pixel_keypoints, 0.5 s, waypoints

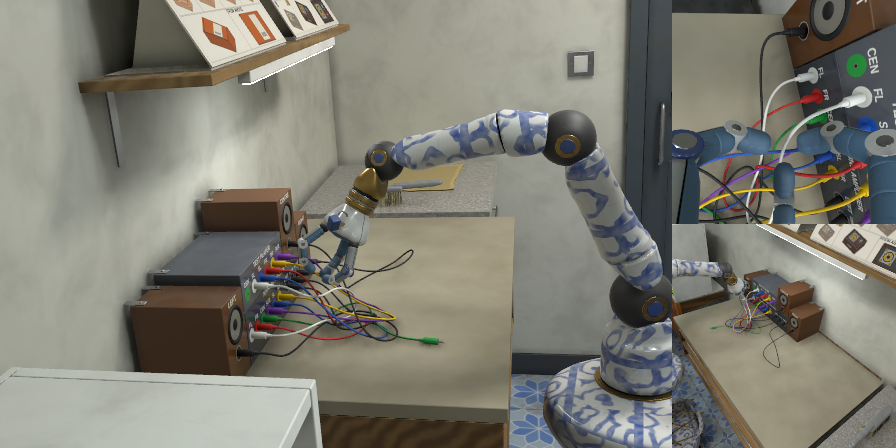R -33 100 1470, -49 86 12, -55 -41 72, 24, tips 0 -20 133, 18 10 133, -17 10 133. Base. Camera 687, -8 -95 -30

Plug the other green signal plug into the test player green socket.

R523502525518597511494587498t500500500i500500500m500500500 B500500500
